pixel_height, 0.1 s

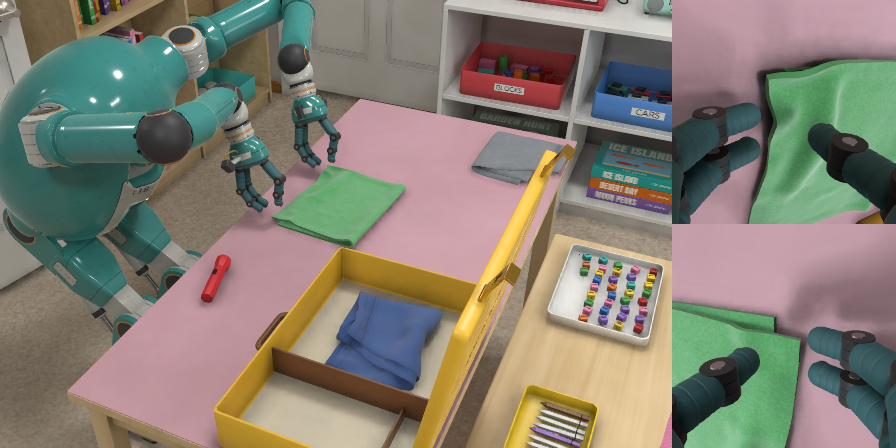R -158 930 1408, 34 91 -24, -83 41 37, 28, tips 0 -23 145, 12 22 147, -12 22 146. L -45 931 1589, 27 88 -38, 83 -41 -37, 28, tips 0 23 145, 12 -22 147, -12 -22 147. Base. Camera 978, -1 58 82, 100 1 0

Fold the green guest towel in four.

R267195060507499507500t500500500i500500500m500500500 L322152059509497507501t500500500i500499500m500500500 B500500500
